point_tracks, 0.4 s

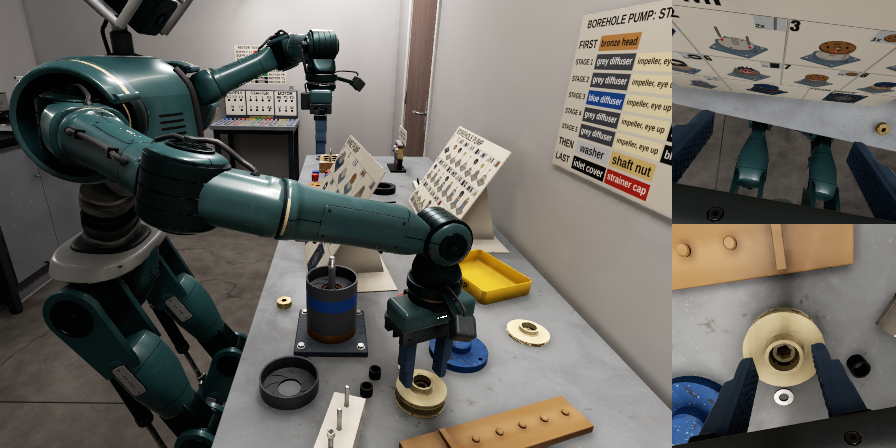R 123 209 578, -2 93 37, -92 13 -37, 45. L -34 -186 946, -1 93 37, 1 37 -93, 110. Base. Camera 457, 1 -93 -37
0: (431.1, 297.2, 0.534)
1: (441.0, 364.4, 0.590)
2: (402.3, 376.5, 0.565)
10: (320.4, 88.3, 0.901)
11: (319.6, 148.2, 0.885)
12: (321.1, 137.8, 1.006)
base: (0.000, 0.000, 0.000)

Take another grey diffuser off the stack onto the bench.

0: (410.0, 232.3, 0.535)
1: (437.3, 301.7, 0.601)
2: (365.2, 319.3, 0.556)
10: (320.3, 88.3, 0.901)
11: (319.5, 148.2, 0.885)
12: (321.1, 137.7, 1.006)
